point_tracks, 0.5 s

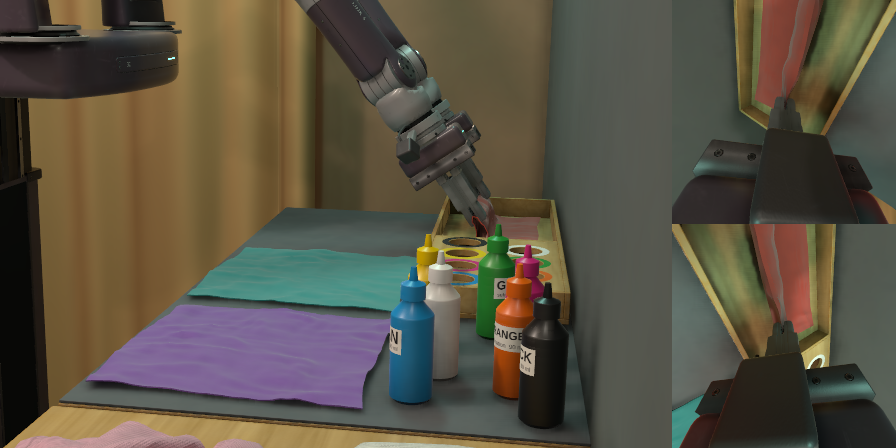R 194 -13 1410, 55 83 8, 82 -52 -26, 2. L 223 -48 1561, 55 83 8, -82 52 26, 2. Base. Camera 337, 1 -98 -21
0: (427.3, 141.6, 1.400)
1: (467.2, 217.6, 1.413)
2: (480.9, 209.3, 1.407)
10: (437.1, 127.2, 1.551)
11: (473.2, 196.0, 1.564)
12: (485.5, 188.4, 1.558)
base: (0.000, 0.000, 0.000)

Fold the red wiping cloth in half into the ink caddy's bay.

0: (413.0, 156.3, 1.408)
1: (452.7, 231.8, 1.421)
2: (466.6, 223.4, 1.415)
10: (424.4, 140.8, 1.559)
11: (460.6, 209.0, 1.572)
12: (472.4, 201.8, 1.566)
